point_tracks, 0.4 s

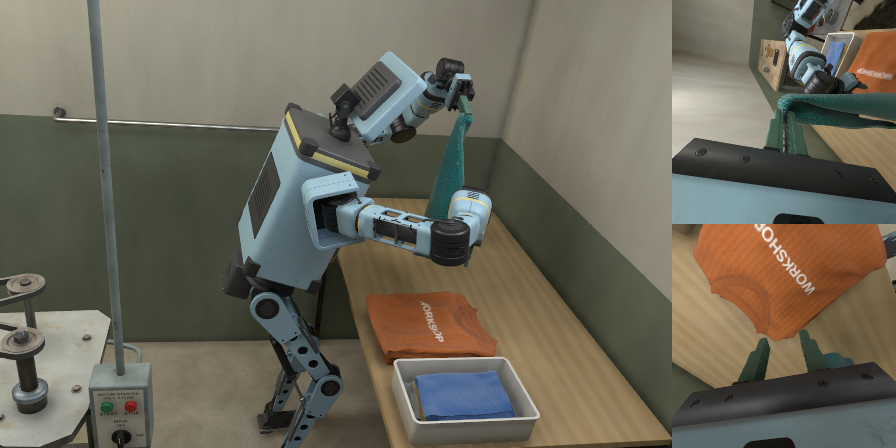R 368 109 1887, -12 88 47, -95 -24 22, 42. L 390 -328 1857, 13 78 -62, -17 63 76, 4. Base. Camera 1981, 11 -87 -47
0: (464.9, 224.4, 1.831)
1: (466.7, 261.7, 1.881)
2: (446.4, 256.5, 1.894)
10: (455.8, 87.0, 1.931)
11: (464.6, 116.0, 1.866)
12: (467.2, 109.8, 1.848)
base: (0.000, 0.000, 0.000)

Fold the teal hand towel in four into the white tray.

0: (464.9, 224.5, 1.831)
1: (466.7, 261.8, 1.880)
2: (446.4, 256.6, 1.893)
10: (455.8, 87.0, 1.930)
11: (464.9, 115.4, 1.864)
12: (467.0, 110.3, 1.848)
base: (0.008, 0.042, 0.001)
